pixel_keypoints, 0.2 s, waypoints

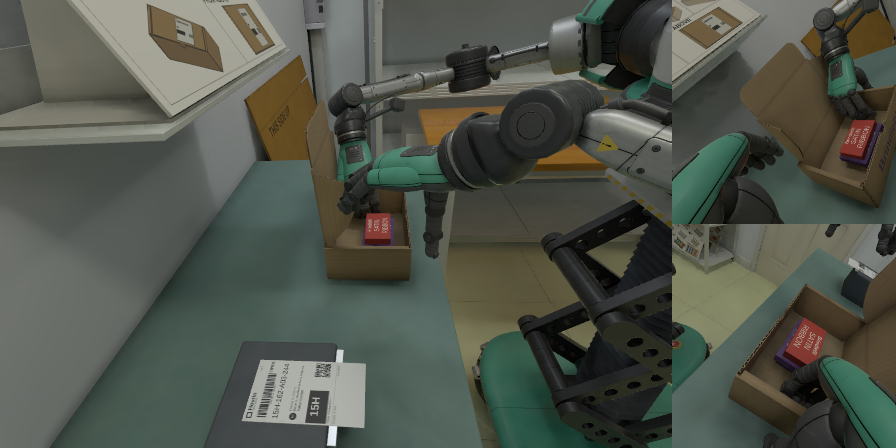R 79 -39 761, 26 76 59, -5 62 -78, 31, tips 15 24 125, 21 70 126, 4 70 125, -13 71 121, -27 73 109. L 74 -2 456, -12 72 69, 71 54 -45, 96, tips 15 11 123, 21 -106 124, 4 -103 125, -12 -104 122, -28 -100 105. Base. Camera 1201, -7 -84 -54

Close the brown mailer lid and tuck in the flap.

R524409517538467520538492516t500500500i500500500m500510504r500499500l500500500 L581374506594536504522463505t500499500i500504500m500500500r500500499l500500500 B500500500
